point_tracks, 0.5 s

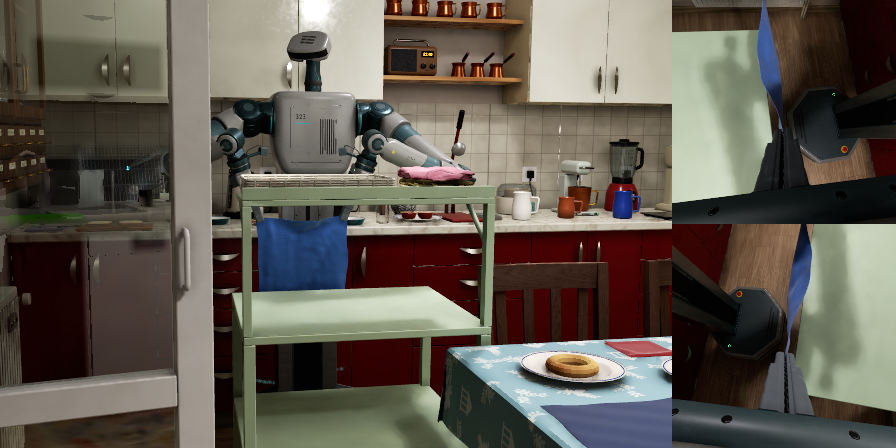R -241 -20 2380, 30 89 34, 20 29 -94, 2. L 25 -25 2435, -37 91 20, -19 -29 94, 2. Base. Camera 1301, 1 -99 -12
0: (245.4, 182.0, 2.339)
1: (258.0, 215.6, 2.390)
2: (258.7, 217.6, 2.370)
10: (357.0, 181.2, 2.411)
11: (342.2, 214.4, 2.445)
12: (343.6, 216.3, 2.424)
base: (0.000, 0.000, 0.000)

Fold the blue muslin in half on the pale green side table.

0: (246.6, 192.3, 2.294)
1: (260.1, 228.0, 2.329)
2: (260.7, 229.1, 2.309)
10: (360.8, 191.4, 2.364)
11: (346.8, 226.7, 2.384)
12: (348.2, 227.8, 2.364)
